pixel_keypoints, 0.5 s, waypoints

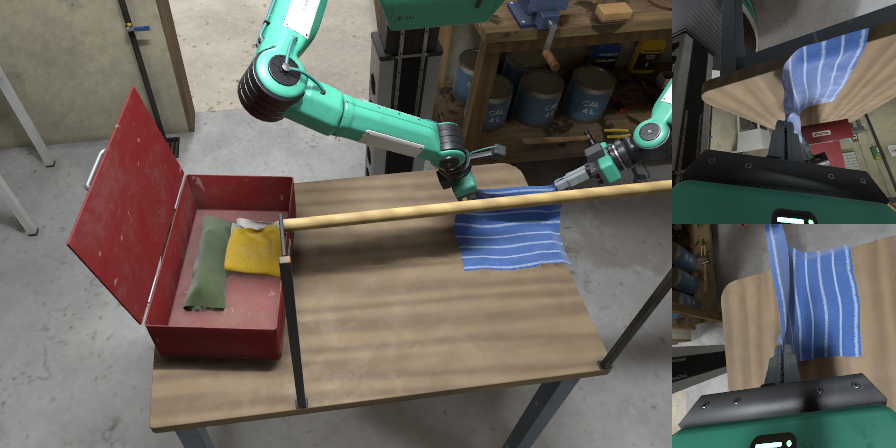R 303 -71 1331, 41 40 82, 17 85 -50, 2. L 518 -92 1351, -76 42 49, -23 53 -81, 2. Base. Camera 1091, 0 -64 -77

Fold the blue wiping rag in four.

R624444477632462484636480484 L781418475730465477727451478 B500500501
